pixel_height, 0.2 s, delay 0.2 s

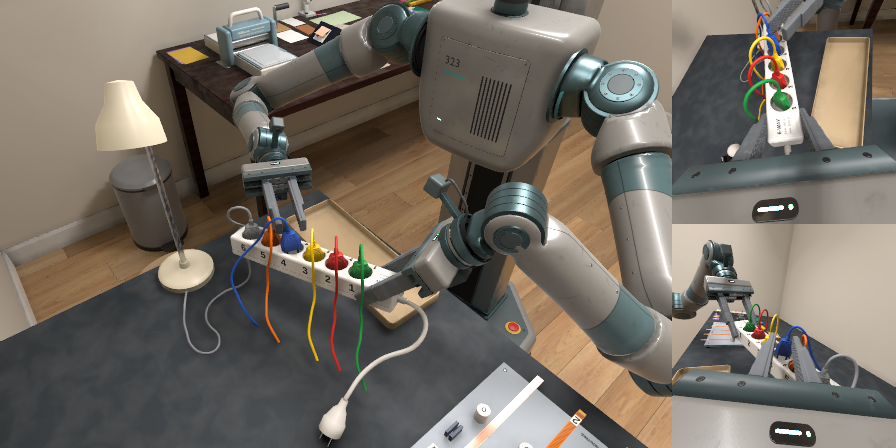R -76 524 593, 25 -1 -97, -97 -3 -25, 30. L 63 562 486, -59 76 25, 51 12 85, 55. Camera 708, 0 66 75, 100 0 0

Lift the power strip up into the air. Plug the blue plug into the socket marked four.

R304222155494498467500 L373284148501500502490
